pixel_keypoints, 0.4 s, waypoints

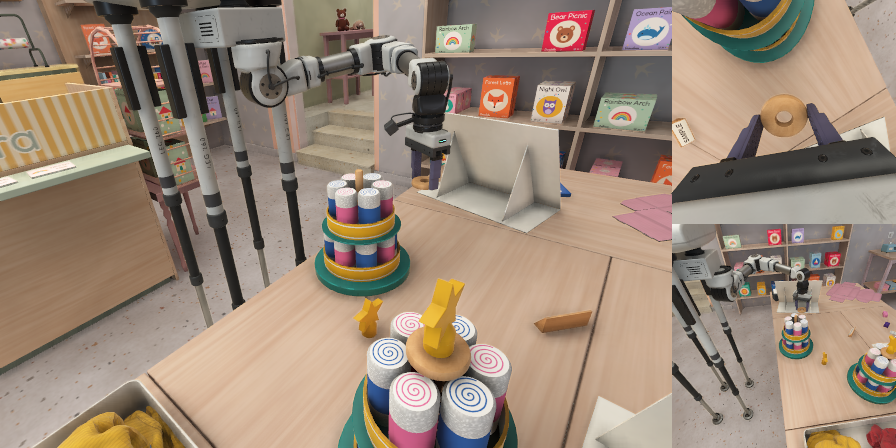R 211 -106 842, 7 87 49, -37 -43 82, 62. Base. Camera 1274, -6 -87 -49

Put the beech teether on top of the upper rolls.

R567312417573404425557390421 B500500500
